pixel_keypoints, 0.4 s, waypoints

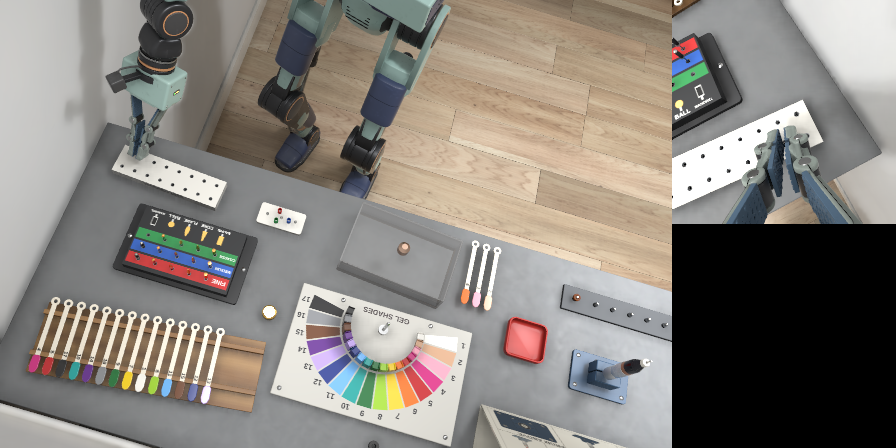R -371 -145 1207, -35 70 62, -86 -50 8, 4. Base. Camera 1161, 11 -37 -92

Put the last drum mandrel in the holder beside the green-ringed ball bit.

R312289463304375466297368465 B500500500
